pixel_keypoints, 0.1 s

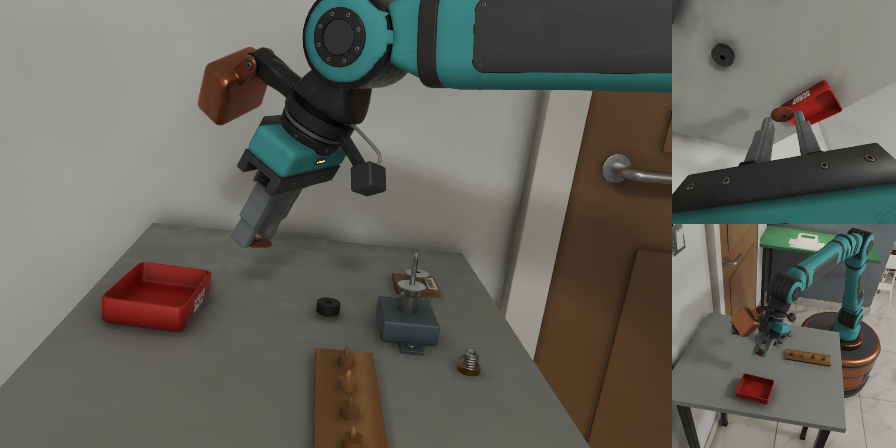R -83 6 660, -48 76 45, -49 19 -85, 29. Camera 293, 11 -96 -27

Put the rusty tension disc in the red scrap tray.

R411378504368514484355520520
